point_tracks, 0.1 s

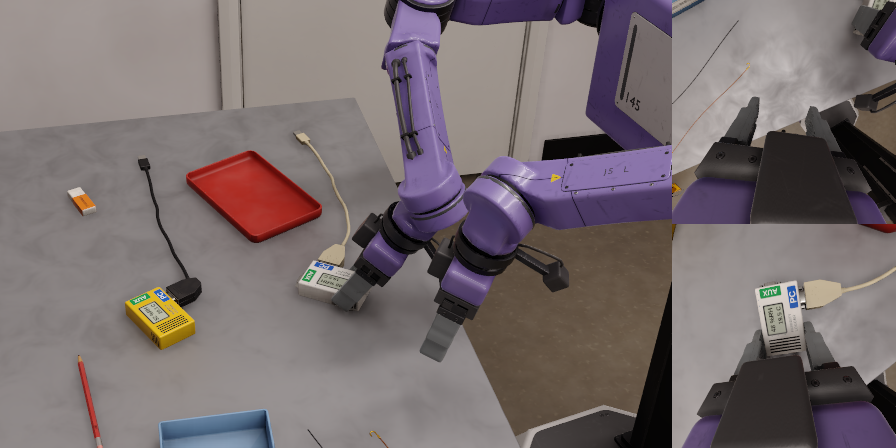R 23 85 1545, -49 58 66, 37 -54 75, 54. L 128 123 1326, -26 71 65, 38 -55 75, 67. Camera 1012, 2 -80 -60
0: (397.2, 235.2, 1.467)
1: (341.8, 300.8, 1.517)
2: (361.1, 269.2, 1.573)
10: (478.1, 256.8, 1.248)
11: (454.2, 305.1, 1.359)
12: (431.9, 350.4, 1.293)

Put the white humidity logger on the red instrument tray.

0: (396.8, 231.0, 1.464)
1: (342.7, 294.7, 1.519)
2: (359.5, 267.4, 1.567)
10: (478.0, 257.1, 1.248)
11: (454.2, 305.3, 1.359)
12: (431.8, 350.7, 1.293)
